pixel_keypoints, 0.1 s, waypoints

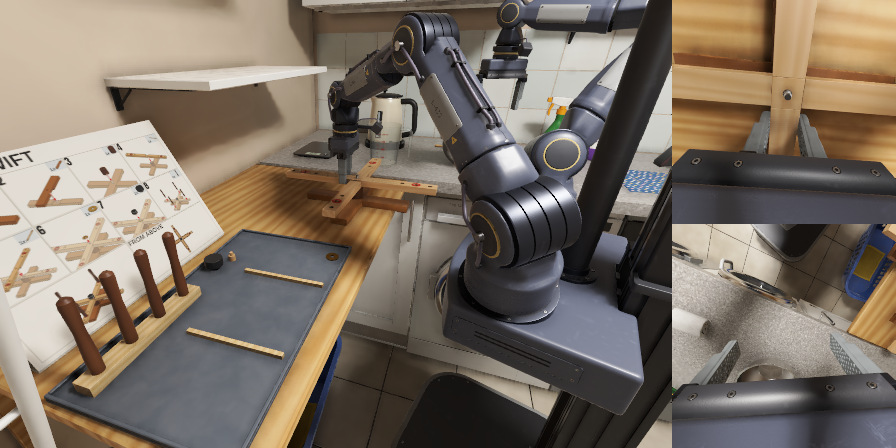R 455 -338 952, 1 88 47, -99 8 -13, 110. L 26 -135 960, 1 89 46, -35 43 -83, 31. Base. Camera 401, -1 -89 -46

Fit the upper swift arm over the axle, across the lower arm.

R667253500678322499636324499 L508368501504435497512425506 B500500500
